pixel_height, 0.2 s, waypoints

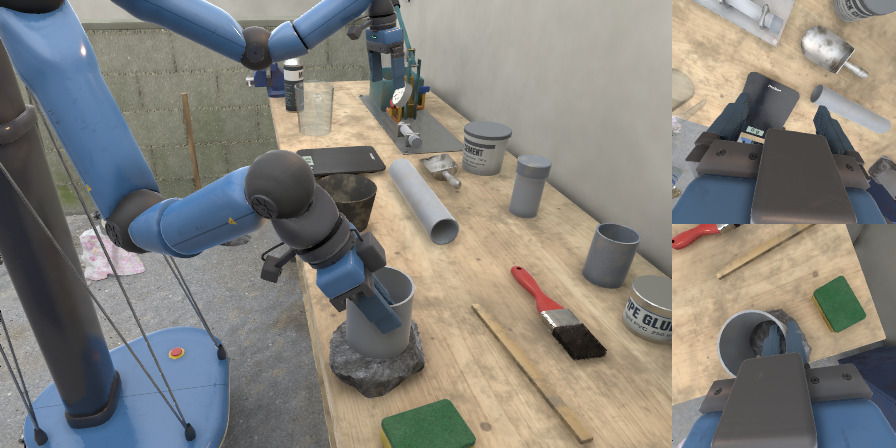R 68 410 465, 56 83 1, 0 2 -100, 11. L 131 299 1215, 15 99 1, 43 -5 -90, 94. Camera 521, 0 51 86, 100 -1 0

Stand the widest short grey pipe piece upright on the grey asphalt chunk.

R385315111500500500535 L386079222
